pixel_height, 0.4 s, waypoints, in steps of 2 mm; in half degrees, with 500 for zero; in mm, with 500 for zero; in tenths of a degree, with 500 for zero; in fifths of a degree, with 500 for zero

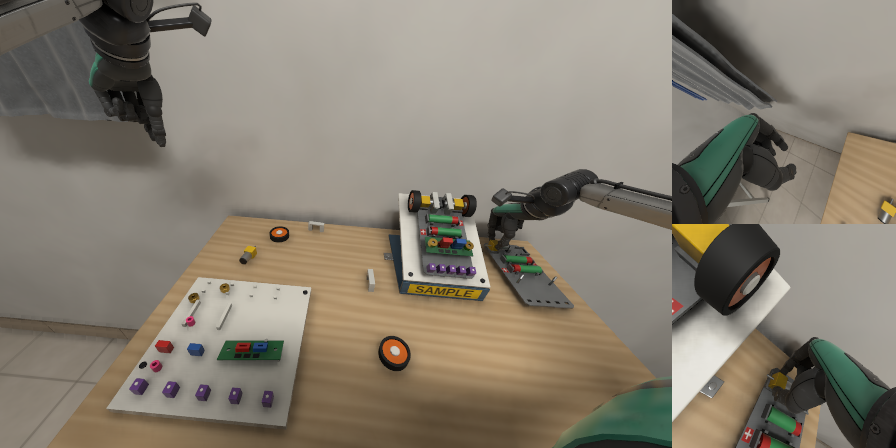R 442 374 481, 9 99 -8, 4 7 100, 8, tips 15 30 124, 15 62 125, 7 45 63, -10 43 56, -22 41 51. L -321 143 451, 0 100 0, 74 0 -67, 12, tips 15 -28 124, 15 -66 125, 6 -44 74, -10 -40 66, -21 -39 59. Base. Head -20 26. Camera 1265, 4 58 81, 100 -6 0

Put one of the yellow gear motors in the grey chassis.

R495242444510500506492t502516495i502485495m500500500r500500500l500500500 L155135561500500500501t500500500i501500500m500500500r500500500l501500500 B500500500
